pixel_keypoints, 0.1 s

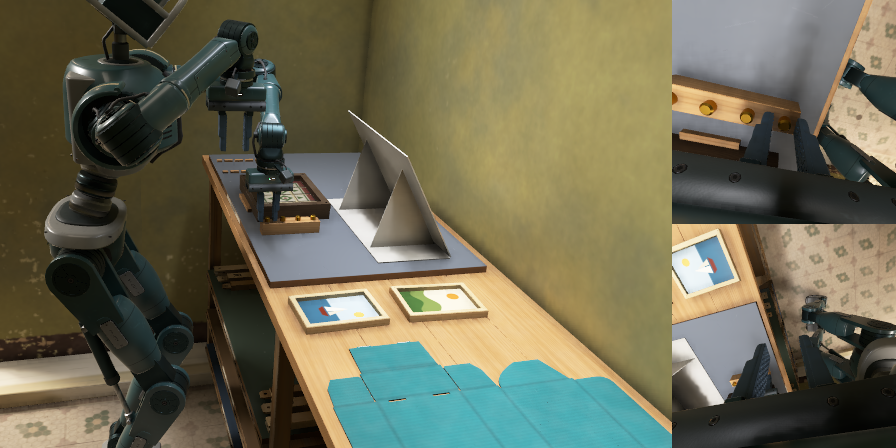R -203 -159 1390, -9 92 39, -96 3 -29, 35. L -172 -20 1748, -8 92 38, -95 5 -32, 25. Base. Camera 1590, 8 -92 -38

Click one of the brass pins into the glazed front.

L433419500428487502435486498 B500500500
